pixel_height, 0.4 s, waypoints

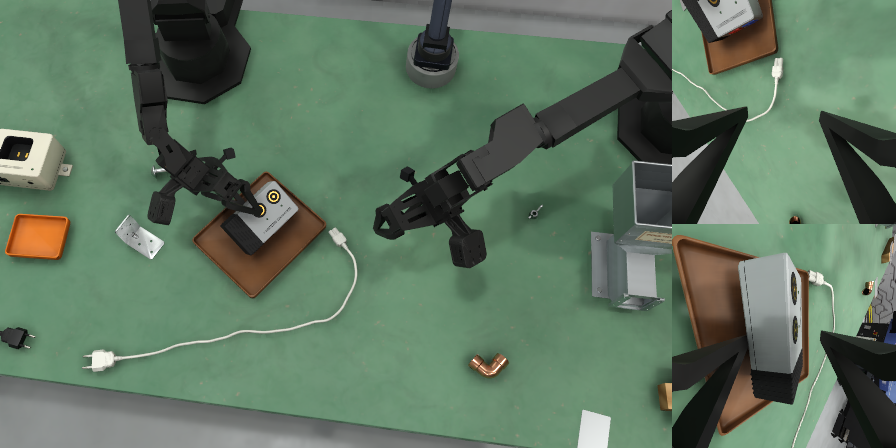R -183 988 426, 61 73 -32, 54 -68 -50, 66. L 67 934 372, -47 88 -2, 75 41 51, 66. Camera 1055, -3 93 37, 100 3 0

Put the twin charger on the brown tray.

R231188133499499499500 L394223121500500500499
